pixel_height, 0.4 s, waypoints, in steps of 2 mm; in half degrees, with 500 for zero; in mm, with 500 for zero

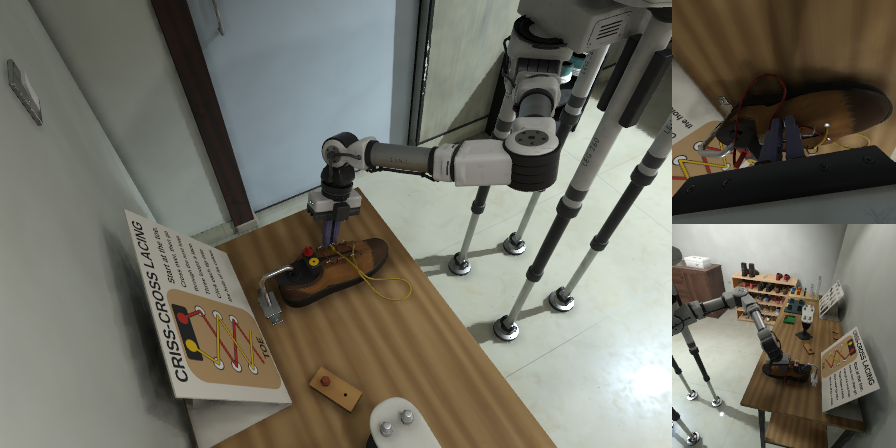R -63 845 630, -17 92 -35, 87 31 37, 6. Camera 1734, -4 78 63, 100 6 0

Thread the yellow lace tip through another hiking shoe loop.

R328240444500500500494
